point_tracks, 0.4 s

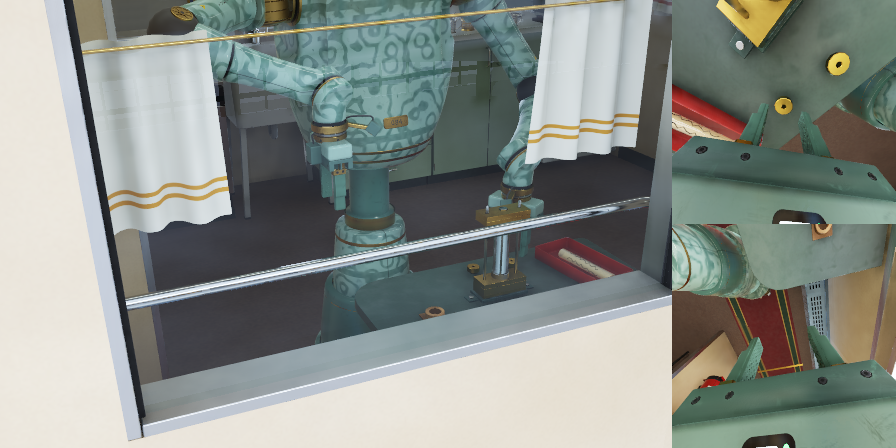R -5 -53 1461, 5 91 40, 34 36 -87, 64. L 393 53 1669, 3 91 41, -77 -24 59, 43. Base. Camera 778, -4 -92 -40
0: (329.2, 136.8, 1.413)
1: (325.0, 189.0, 1.497)
2: (339.7, 203.3, 1.425)
10: (515.1, 196.8, 1.619)
11: (498.7, 243.1, 1.687)
12: (524.5, 250.5, 1.650)
base: (0.000, 0.000, 0.000)

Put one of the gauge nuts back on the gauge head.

0: (329.3, 136.9, 1.413)
1: (325.1, 189.0, 1.497)
2: (339.8, 203.4, 1.425)
10: (513.8, 207.4, 1.628)
11: (498.0, 253.2, 1.695)
12: (523.6, 260.5, 1.658)
